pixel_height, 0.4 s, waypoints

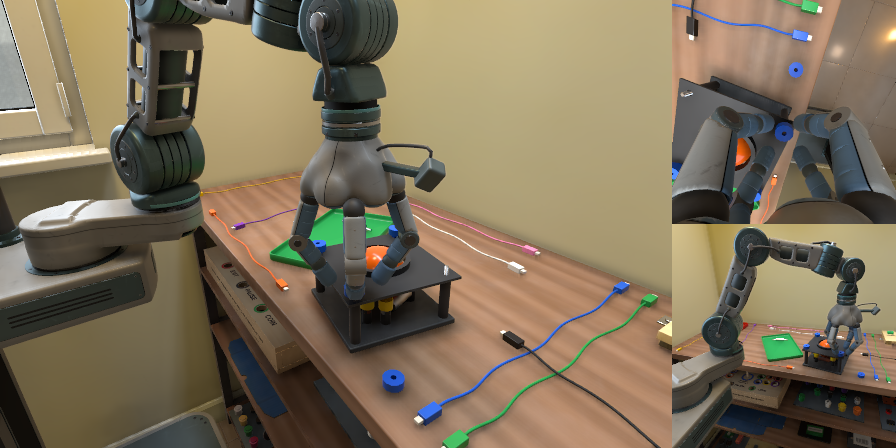R 14 234 414, 0 100 0, -100 0 1, 40, tips 0 -29 157, 29 0 158, 0 30 157, -30 0 158. Base. Camera 345, -1 38 92, 100 3 0

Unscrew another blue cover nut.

R353282096500500500501i500500500m500500500r499500500
